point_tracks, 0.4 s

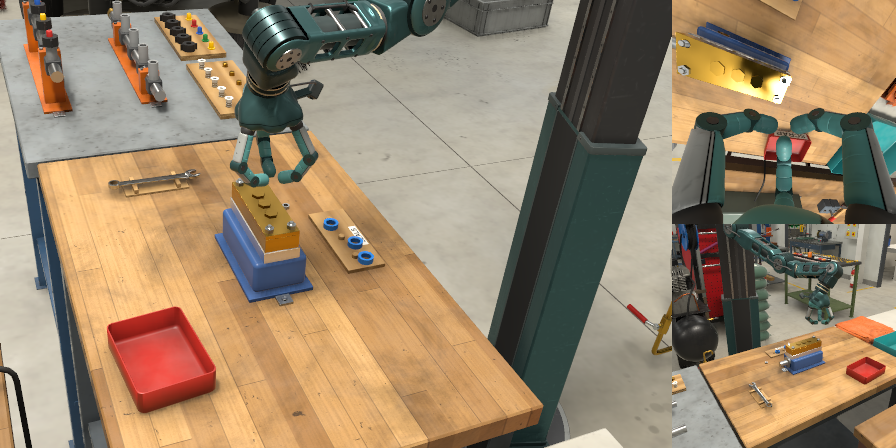R -93 -62 1167, 1 88 47, 27 45 -85, 18, tips 0 -17 136, 15 9 136, -15 9 136. Base. Camera 807, 9 -83 -55
0: (267.3, 103.3, 1.111)
1: (269.0, 175.9, 1.183)
2: (274.1, 186.3, 1.151)
3: (0.000, -0.017, 0.136)
4: (0.015, 0.009, 0.136)
5: (-0.015, 0.009, 0.136)
base: (0.000, 0.000, 0.000)

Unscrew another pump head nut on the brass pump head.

0: (266.3, 130.9, 1.135)
1: (268.0, 200.4, 1.208)
2: (273.1, 211.2, 1.176)
5: (-0.014, 0.008, 0.136)
